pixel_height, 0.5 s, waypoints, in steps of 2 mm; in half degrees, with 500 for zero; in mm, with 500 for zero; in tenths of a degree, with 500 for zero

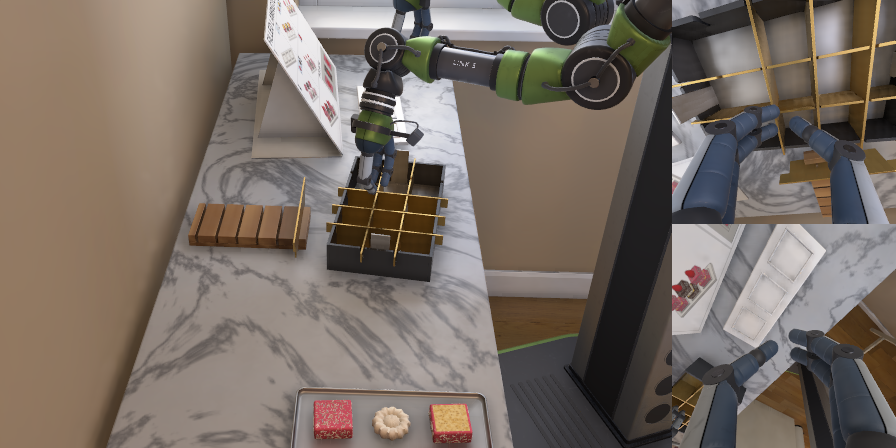R 156 704 1594, 0 100 0, 74 0 67, 12, tips 0 -15 145, 12 14 146, -12 14 146. L 70 789 1196, 5 100 8, -45 10 -89, 11, tips 0 15 145, 12 -13 146, -12 -13 146. Base. Camera 1725, 0 59 80, 100 0 0

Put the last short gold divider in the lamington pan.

R408046510500500500499t500500500i500499500m500499500 L330186470497579503501t500500501i500500500m500500500
